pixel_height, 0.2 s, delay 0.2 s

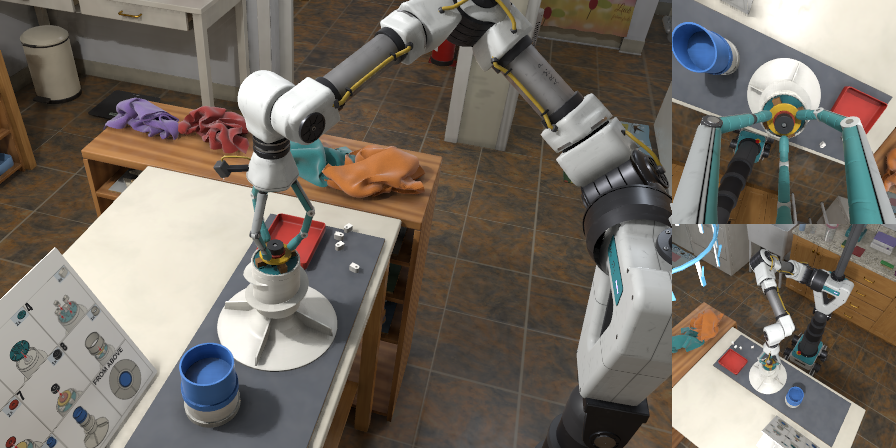R -82 760 866, 0 100 0, 40 0 92, 42, tips 0 -28 199, 24 14 200, -24 14 199. Base. Camera 979, 2 63 77, 100 -4 0

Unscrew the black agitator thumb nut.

R274244219500500500469t500513500i488493500m511493500 B500500500
